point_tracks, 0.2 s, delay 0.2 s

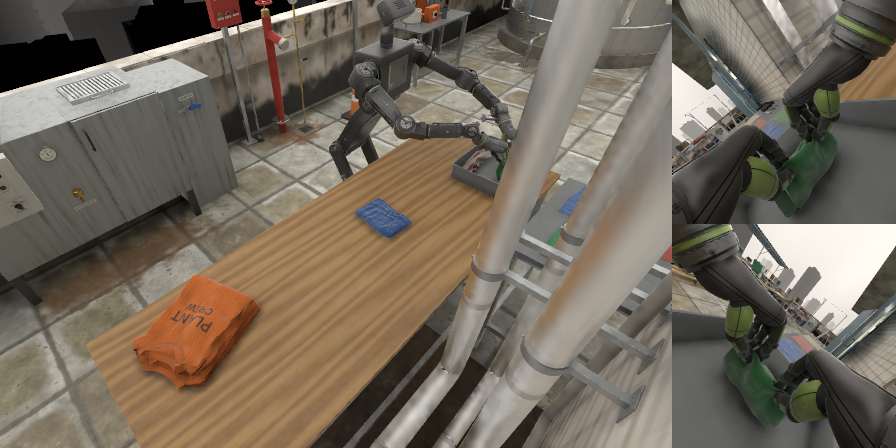R 777 -295 1738, 39 74 55, 86 -9 -50, 1, tips 17 43 123, 21 60 126, 4 57 125, -12 51 122, -28 53 109. L 831 -338 1777, 11 93 36, -28 -32 91, 3, tips 17 -42 122, 18 -61 126, 4 -59 126, -13 -52 121, -27 -53 109. Base. Camera 1113, -4 -73 -68
0: (496.5, 138.1, 1.672)
1: (498.1, 160.5, 1.743)
2: (502.9, 159.7, 1.733)
3: (0.017, 0.043, 0.123)
4: (0.021, 0.060, 0.126)
5: (0.004, 0.057, 0.125)
6: (-0.012, 0.051, 0.122)
7: (-0.028, 0.053, 0.109)
10: (509.6, 127.1, 1.734)
11: (506.4, 152.2, 1.787)
12: (509.7, 152.9, 1.767)
13: (0.017, -0.042, 0.122)
14: (0.018, -0.061, 0.126)
15: (0.004, -0.059, 0.126)
16: (-0.013, -0.052, 0.121)
17: (-0.027, -0.053, 0.109)
base: (0.000, 0.000, 0.000)

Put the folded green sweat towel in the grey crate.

0: (492.4, 141.3, 1.695)
1: (491.8, 162.8, 1.774)
2: (496.4, 162.5, 1.765)
3: (0.017, 0.053, 0.119)
4: (0.021, 0.048, 0.123)
5: (0.005, 0.053, 0.123)
10: (505.5, 130.3, 1.756)
11: (500.4, 154.6, 1.816)
12: (503.2, 155.6, 1.799)
13: (0.019, -0.066, 0.110)
14: (0.020, -0.041, 0.119)
15: (0.005, -0.048, 0.121)
16: (-0.013, -0.052, 0.122)
